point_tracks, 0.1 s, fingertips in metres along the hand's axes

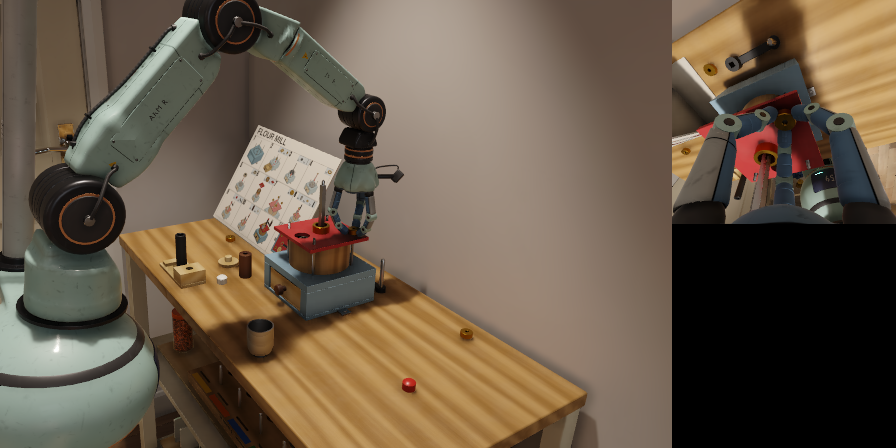R 38 8 1294, -5 93 36, -30 33 -89, 20, tips 0 -17 147, 17 8 146, -16 10 146. Base. Camera 641, 5 -93 -36
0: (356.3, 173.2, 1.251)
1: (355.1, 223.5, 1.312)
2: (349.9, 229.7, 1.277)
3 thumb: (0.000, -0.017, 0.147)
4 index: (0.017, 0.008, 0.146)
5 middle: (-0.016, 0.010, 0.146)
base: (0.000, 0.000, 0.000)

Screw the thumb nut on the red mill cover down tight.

0: (355.6, 173.1, 1.251)
1: (355.8, 223.4, 1.313)
2: (348.5, 230.0, 1.274)
3 thumb: (0.000, -0.020, 0.147)
4 index: (0.019, 0.010, 0.146)
5 middle: (-0.019, 0.012, 0.146)
